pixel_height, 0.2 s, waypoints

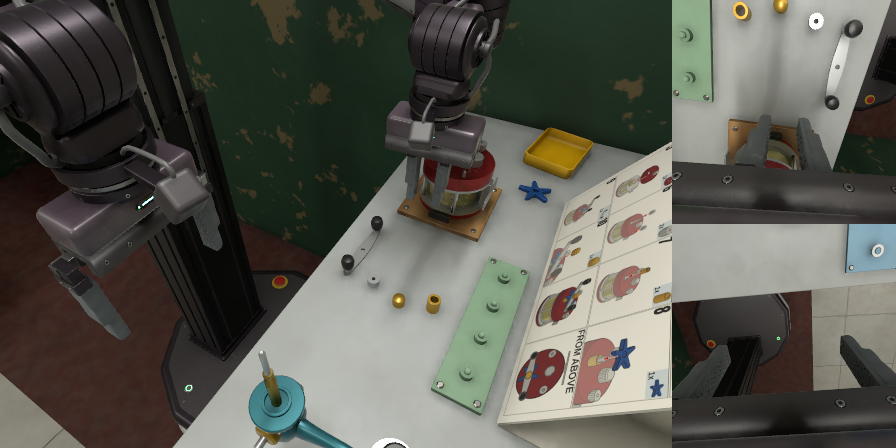R -171 312 250, 0 100 0, -51 0 -86, 110. L 114 382 449, 0 100 -1, -89 0 46, 26. Base. Camera 489, -2 70 72, 100 3 0

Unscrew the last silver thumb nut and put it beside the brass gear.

R166276177500500500500 L443168122500548500500 B500500500
